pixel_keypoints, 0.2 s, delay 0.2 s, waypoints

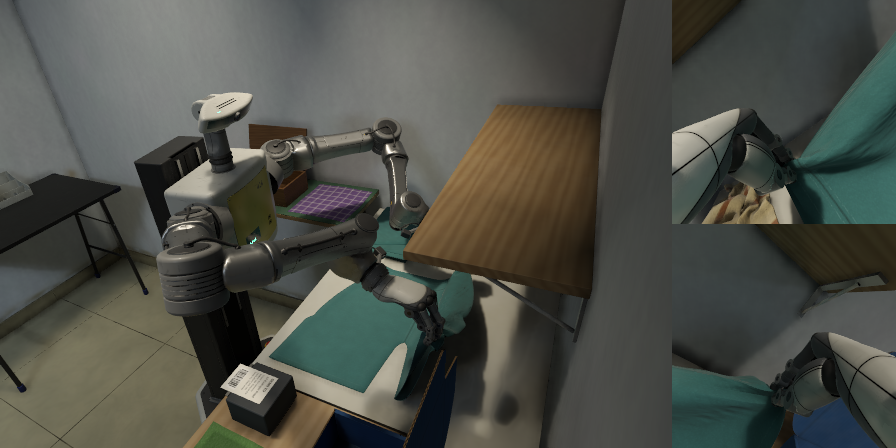R 197 222 895, 43 87 23, 69 -15 -71, 0, tips 17 41 135, 26 53 135, 7 54 135, -11 51 132. L 379 113 1280, 43 85 31, -78 17 61, 1, tips 17 -39 135, 25 -55 136, 8 -57 137, -11 -52 132. Base. Camera 904, -10 -85 -52

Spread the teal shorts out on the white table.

R559576503579649503587649503t506543477i491476488m499489494r500500500 L609500501622552498626551502t506457477i494525488m498515492r500500500 B500500500
